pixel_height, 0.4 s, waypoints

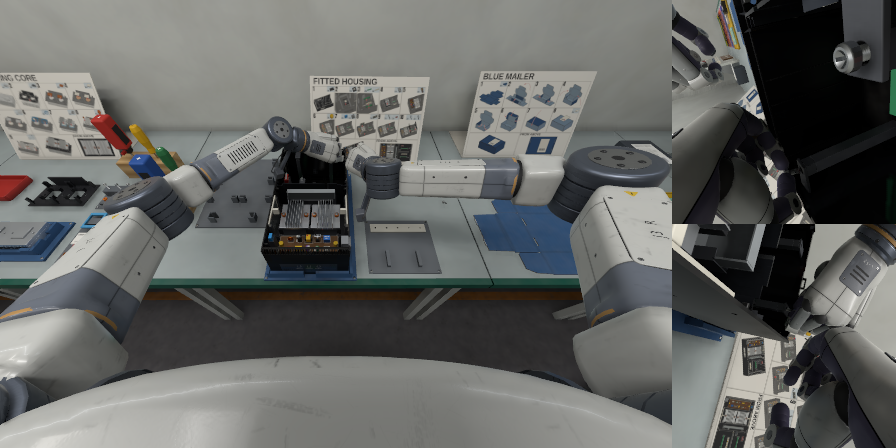R 97 447 525, 47 59 66, -81 0 59, 9, tips 17 30 107, 18 64 108, 6 44 74, -10 40 66, -21 39 60. L -9 474 629, 28 55 79, -91 -12 41, 0, tips 18 -35 106, 19 -54 108, 6 -44 67, -10 -42 60, -21 -40 54. Base. Head 0 54. Camera 610, 0 81 58, 100 0 0

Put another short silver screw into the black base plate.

R368166163500500500501i500500500m500500500r500500500l500500500 L332152133t500498499i500503498m500500500r500500500l500499499 B500500500 E500500
